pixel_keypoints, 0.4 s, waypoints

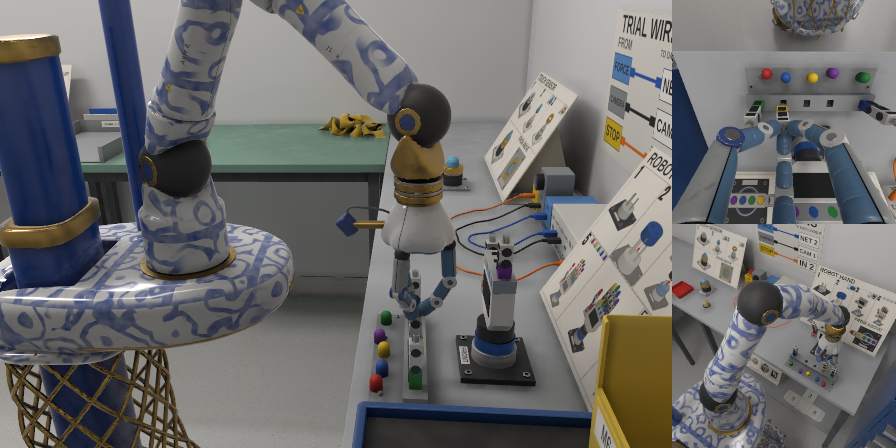R 107 108 785, 4 93 37, 60 -32 73, 6, tips 0 -13 146, 10 7 147, -7 4 146. Base. Camera 1311, -4 -93 -37

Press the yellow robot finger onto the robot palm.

R599431507595564510601556504t500509496i488492493m508495495 B500500500
